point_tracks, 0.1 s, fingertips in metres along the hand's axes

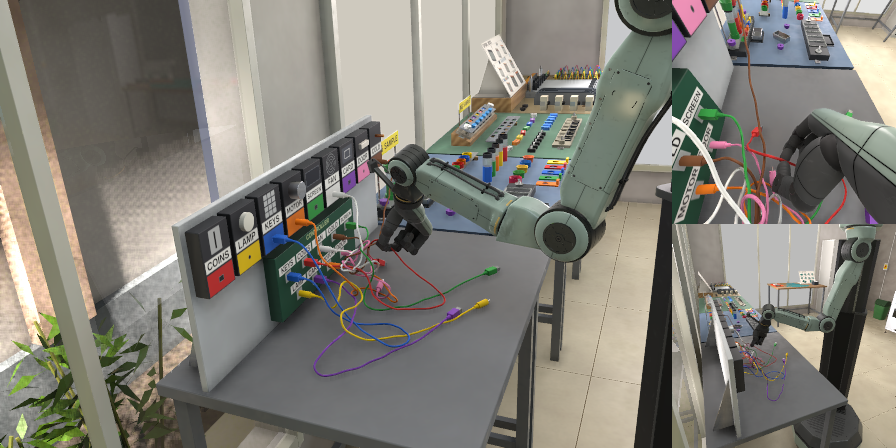R 122 67 1472, -46 81 36, 71 9 70, 0, tips 23 45 129, 26 63 131, 8 53 79, -13 50 71. Base. Camera 1550, -8 -93 -36
0: (413.0, 209.4, 1.429)
1: (384.4, 251.4, 1.465)
2: (390.0, 251.9, 1.479)
3 thumb: (0.023, 0.045, 0.129)
4 index: (0.026, 0.063, 0.131)
5 middle: (0.008, 0.053, 0.079)
6 ring: (-0.013, 0.050, 0.071)
base: (0.000, 0.000, 0.000)

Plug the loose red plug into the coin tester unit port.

0: (414.8, 204.0, 1.429)
1: (386.2, 245.5, 1.469)
2: (391.9, 245.7, 1.483)
3 thumb: (0.023, 0.054, 0.124)
4 index: (0.027, 0.055, 0.127)
5 middle: (0.008, 0.053, 0.077)
6 ring: (-0.013, 0.051, 0.068)
